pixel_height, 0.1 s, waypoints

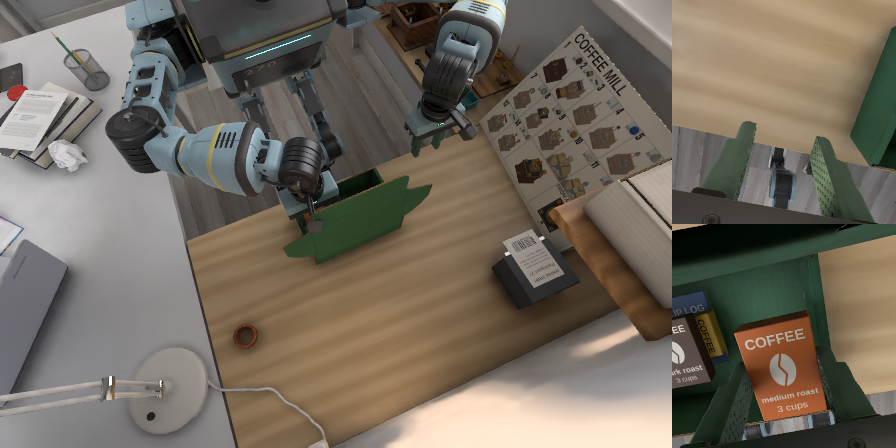R -90 704 333, 0 100 0, -91 0 -42, 49. L 170 679 491, -1 100 -1, -91 -1 -41, 44. Base. Camera 816, -5 91 40, 100 6 0

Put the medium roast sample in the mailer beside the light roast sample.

R323211112499502500497 L424146139500498500500 B500500500
